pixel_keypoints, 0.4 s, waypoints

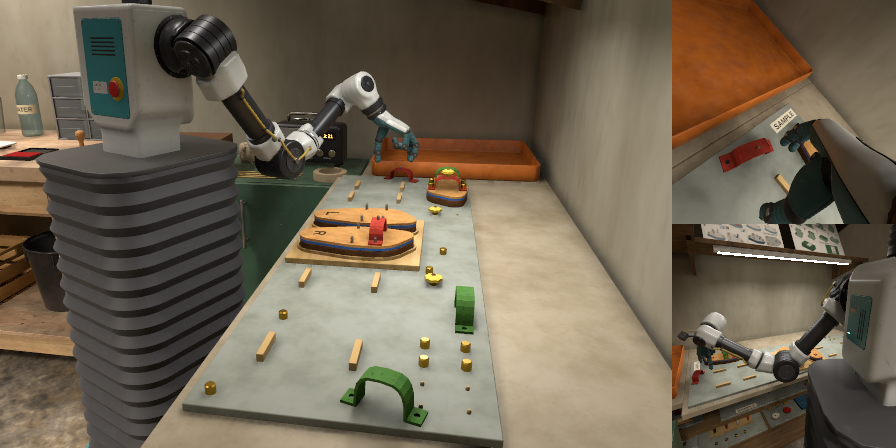R 165 -188 1576, 1 94 33, 99 -5 13, 77, tips 15 1 124, 24 93 126, 7 92 125, -10 40 66, -22 39 60. Base. Camera 429, -1 -94 -33

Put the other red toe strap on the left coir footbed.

R564338518546399531579402505t500500500i500500500m500500500r500500499l500500500 B500500500
